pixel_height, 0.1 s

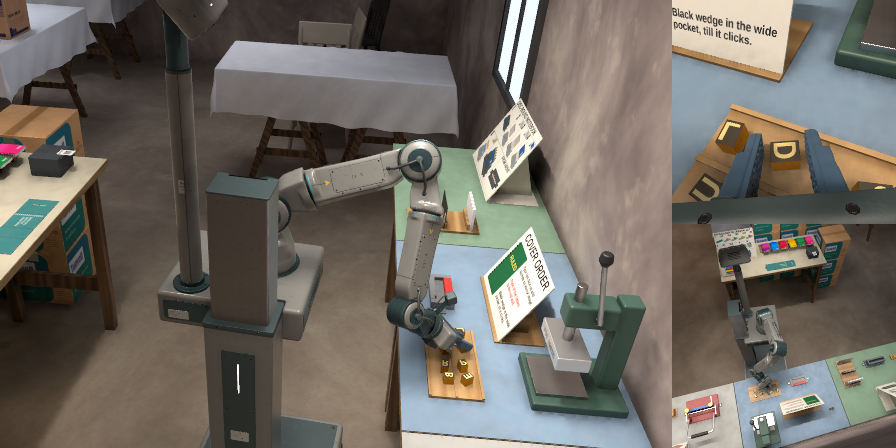R 381 1071 1287, 75 59 30, 38 -1 -93, 34. Base. Camera 1107, 3 50 86, 100 -6 0

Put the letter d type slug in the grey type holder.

R462340036500500500478 B500500500
